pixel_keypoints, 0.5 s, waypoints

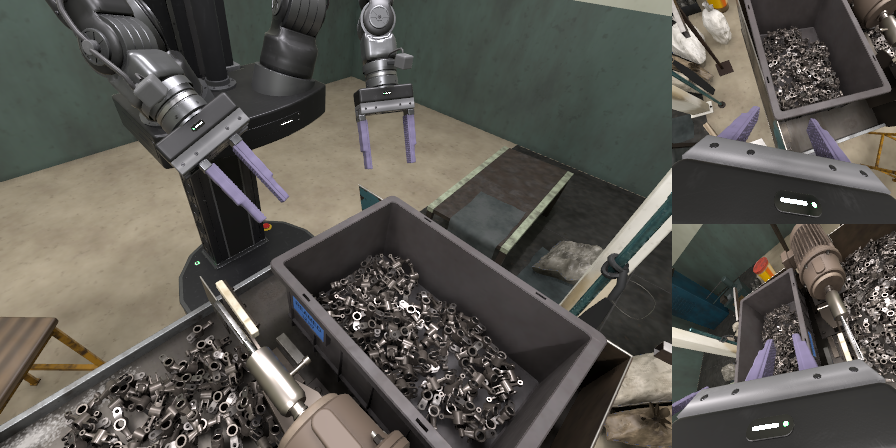R -93 -28 473, 66 73 20, -69 69 -23, 31. L 112 -133 715, 14 97 19, -97 17 -16, 82. Camera 640, 3 -74 -68

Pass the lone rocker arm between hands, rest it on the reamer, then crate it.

R358436610432489637415528620 L514404661512485661541459696
